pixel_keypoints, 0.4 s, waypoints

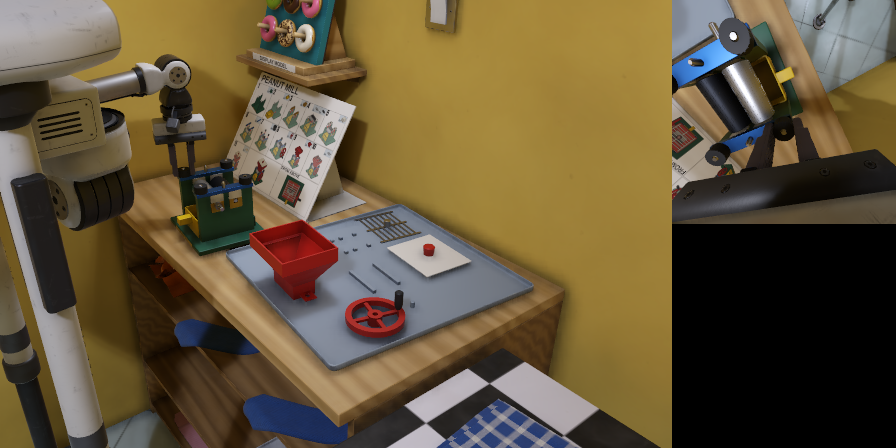R -349 -125 1439, 0 89 46, -94 15 -31, 26. Base. Camera 693, 1 -89 -46

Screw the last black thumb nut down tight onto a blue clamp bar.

R342342500356417496340418503 B500500500
